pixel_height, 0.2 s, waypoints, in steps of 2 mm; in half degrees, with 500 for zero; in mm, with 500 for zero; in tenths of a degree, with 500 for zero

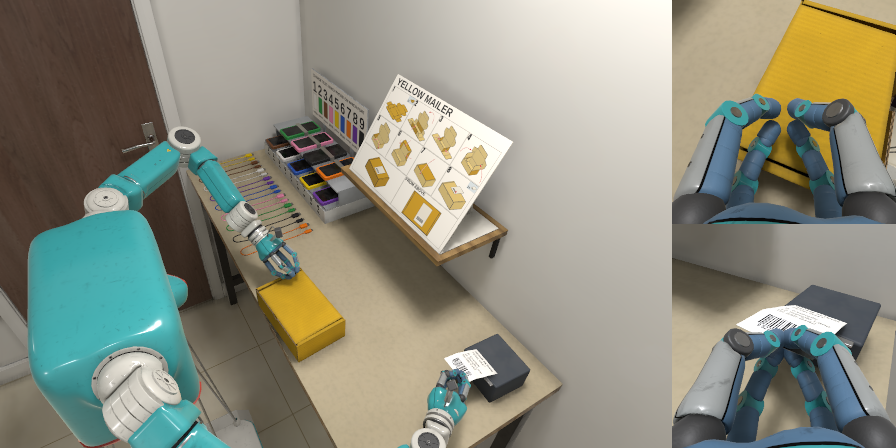R 280 938 554, 49 14 86, 57 70 -44, 0, tips 0 -6 122, 6 0 123, 0 6 122, -6 0 123. L -127 934 877, 67 57 -47, -6 -59 -80, 13, tips 0 13 123, 13 0 123, 0 -13 123, -13 0 123. Base. Camera 1900, 0 65 76, 100 0 0

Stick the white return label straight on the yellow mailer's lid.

R443375491500501500500t500515490i477500483m500477483r523500483 L291271483500500501501t500500500i500500499m500500500r499500500 B500500500
